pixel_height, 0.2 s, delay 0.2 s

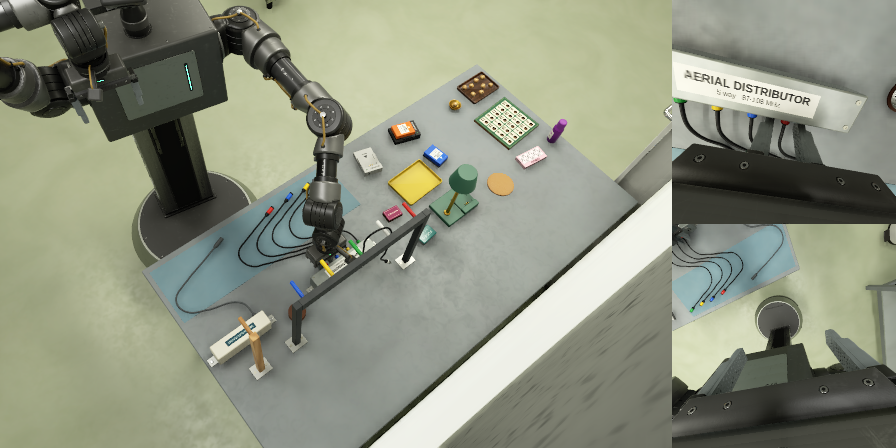R -424 954 787, 0 100 0, -88 0 -48, 110. L 70 1453 655, 0 100 0, -78 0 -63, 27. Camera 1477, 6 88 47, 100 -7 0

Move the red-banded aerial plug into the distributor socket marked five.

R111106523 L323262023500500500473
